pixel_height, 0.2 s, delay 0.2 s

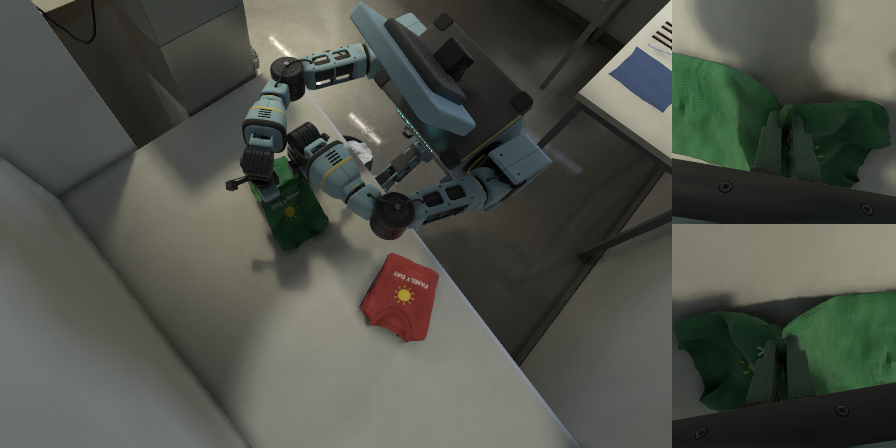R -132 1018 510, 0 100 1, -55 0 83, 7. L -20 1016 587, -1 100 1, 56 2 -83, 7. Base. Camera 1117, 7 92 39, 100 -8 0

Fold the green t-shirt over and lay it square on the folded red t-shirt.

R264191143500500500501 L303170144500500500498 B500500500
